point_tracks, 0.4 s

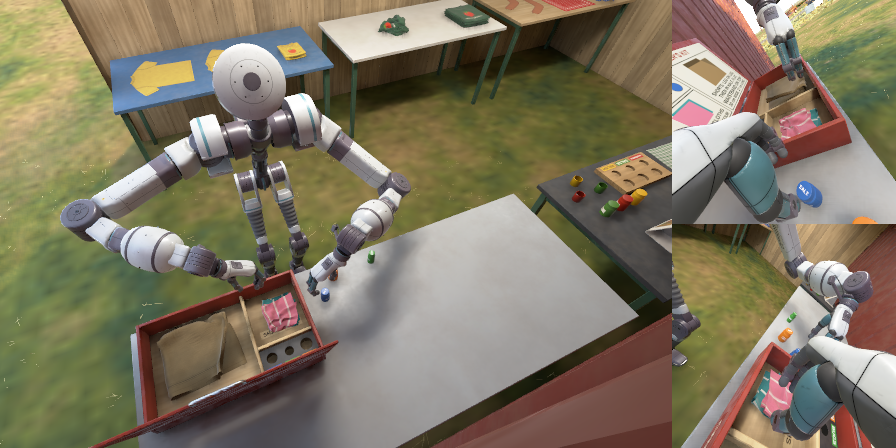R -335 233 1328, 2 71 71, 93 -27 25, 39, tips 21 29 153, 30 88 155, 6 88 154. L -50 233 1380, 0 62 78, 79 -48 38, 62, tips 21 -17 153, 30 -99 154, 6 -99 154. Base. Camera 1369, 0 -62 -78
0: (240.3, 264.7, 1.243)
1: (239.2, 286.8, 1.321)
2: (254.6, 281.8, 1.335)
3: (0.021, 0.029, 0.153)
4: (0.030, 0.088, 0.155)
5: (0.006, 0.088, 0.154)
10: (321.4, 266.0, 1.286)
11: (330.7, 276.4, 1.395)
12: (313.9, 287.6, 1.365)
13: (0.021, -0.017, 0.153)
14: (0.030, -0.099, 0.154)
15: (0.006, -0.099, 0.154)
base: (0.000, 0.000, 0.000)

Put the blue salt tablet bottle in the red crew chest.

0: (240.3, 264.7, 1.243)
1: (239.2, 286.8, 1.320)
2: (254.5, 281.9, 1.335)
3: (0.021, 0.028, 0.153)
4: (0.030, 0.087, 0.155)
10: (323.0, 271.7, 1.328)
11: (331.9, 281.2, 1.438)
12: (315.6, 292.3, 1.407)
13: (0.021, -0.016, 0.153)
